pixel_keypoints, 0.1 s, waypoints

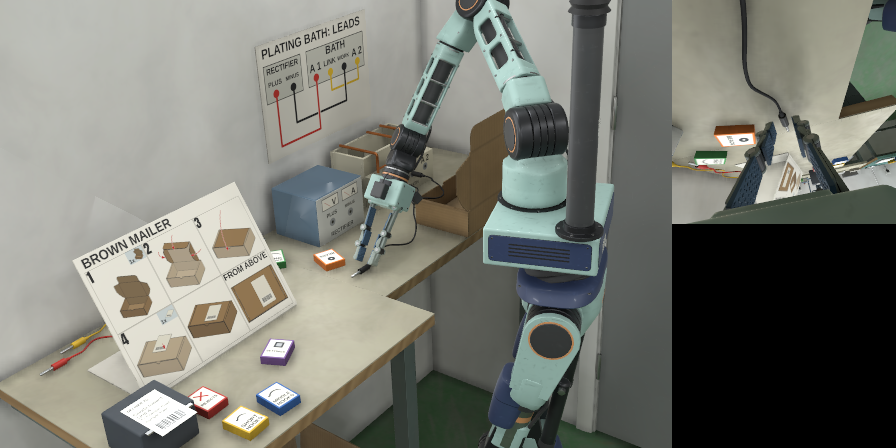R 74 70 2047, -34 94 -4, 75 24 -61, 31. Base. Camera 993, -8 -90 -43

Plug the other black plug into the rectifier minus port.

R548480501522548501538557501 B500500500
